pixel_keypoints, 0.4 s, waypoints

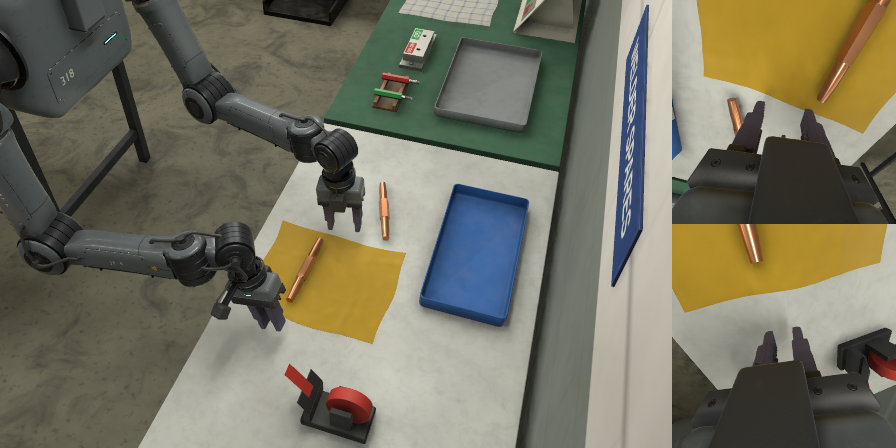R -126 190 1281, 25 72 64, 90 6 -42, 24. L 19 -2 1449, 9 69 72, -98 -8 20, 50. Base. Camera 1976, -1 -68 -73

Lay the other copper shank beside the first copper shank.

R415582500 L551397545533455540563455549
